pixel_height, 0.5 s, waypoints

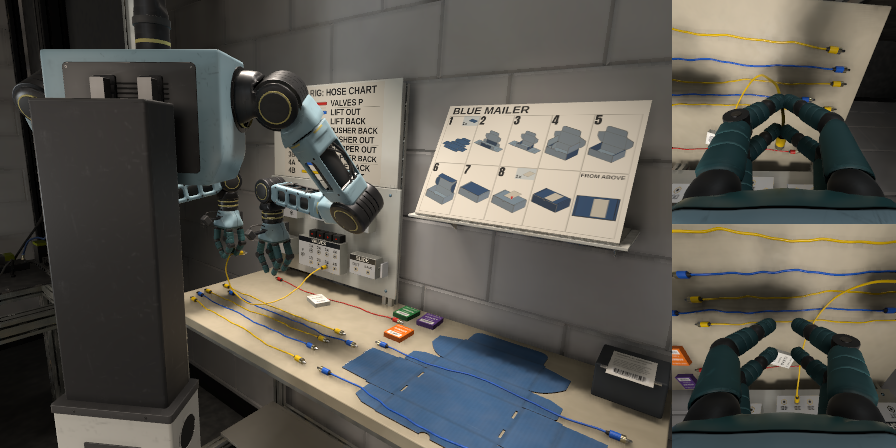R -163 366 1116, 3 100 4, -76 0 65, 15, tips 19 -16 131, 19 15 131, -19 16 131, -19 -15 131. L -316 353 1214, -1 100 2, -79 -2 62, 0, tips 19 5 131, 19 -5 132, -19 -9 131, -19 3 127. Base. Camera 520, 0 21 98, 100 -2 0

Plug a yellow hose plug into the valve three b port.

R275267154500500500499t500500500i500499500m500500500r500499500 L229252167500500500501t500483491i500526484m500521488r500485492 B501423401
